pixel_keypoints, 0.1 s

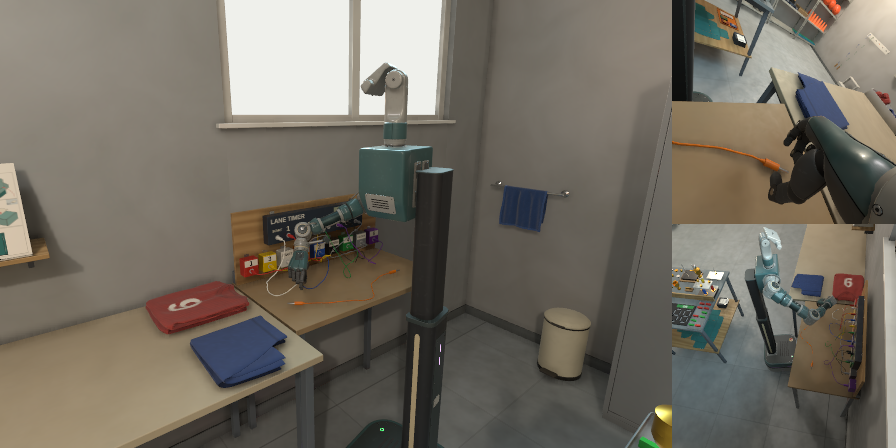R -135 250 1639, 0 97 25, -12 25 -96, 28, tips 18 18 115, 16 79 119, 6 44 87, -10 40 66, -21 39 60. Base. Camera 1556, 0 -96 -26

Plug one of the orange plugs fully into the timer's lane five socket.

R465548500468582518463598481t499470508i506526505m501560538r500500500l500500499 B500500500
